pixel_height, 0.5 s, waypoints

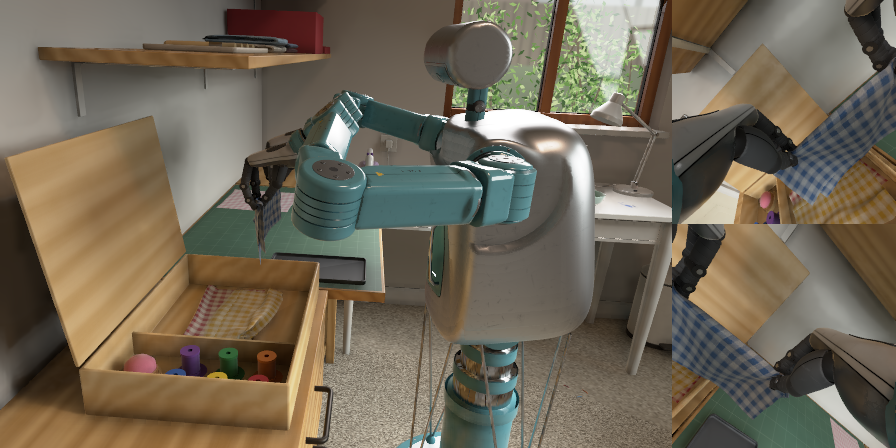R -132 288 1138, -26 97 2, -96 -26 7, 0, tips 16 38 125, 25 48 125, 8 49 126. L -145 288 960, -25 97 2, 96 26 -7, 0, tips 15 -37 125, 24 -48 125, 5 -47 126. Base. Camera 532, 1 32 95, 100 -4 0

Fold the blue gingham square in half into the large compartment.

R273179244t501520493i496491496m498491495 L256201245t502481493i497507497m500508495 B500598499
